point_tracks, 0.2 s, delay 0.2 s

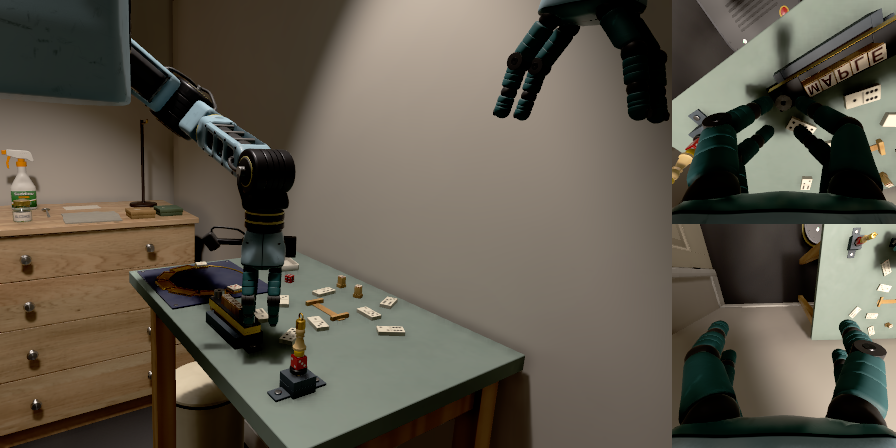R 231 -114 447, -6 98 20, -58 -20 79, 112, tips 19 -66 131, 19 66 131, -19 66 131, -19 -66 131. L -116 138 724, -6 98 20, -10 -20 97, 22, tips 19 19 131, 19 -19 131, -19 -19 131, -19 19 131. Base. Camera 343, 6 -98 -20
0: (594.3, -29.0, 0.424)
1: (648.7, 104.9, 0.395)
2: (512.4, 105.6, 0.499)
3: (0.019, -0.066, 0.131)
4: (0.019, 0.066, 0.131)
5: (-0.019, 0.066, 0.131)
6: (-0.019, -0.066, 0.131)
10: (263.1, 236.7, 0.700)
11: (261.7, 306.0, 0.744)
12: (260.1, 316.3, 0.703)
13: (0.019, 0.019, 0.131)
14: (0.019, -0.019, 0.131)
15: (-0.019, -0.019, 0.131)
16: (-0.019, 0.019, 0.131)
base: (0.000, 0.000, 0.000)

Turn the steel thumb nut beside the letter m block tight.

0: (594.3, -29.1, 0.424)
1: (648.6, 104.8, 0.395)
2: (512.4, 105.5, 0.499)
10: (263.4, 236.7, 0.700)
11: (261.6, 307.0, 0.740)
12: (260.3, 315.2, 0.707)
13: (0.019, 0.015, 0.131)
14: (0.019, -0.015, 0.131)
15: (-0.019, -0.015, 0.131)
16: (-0.019, 0.015, 0.131)
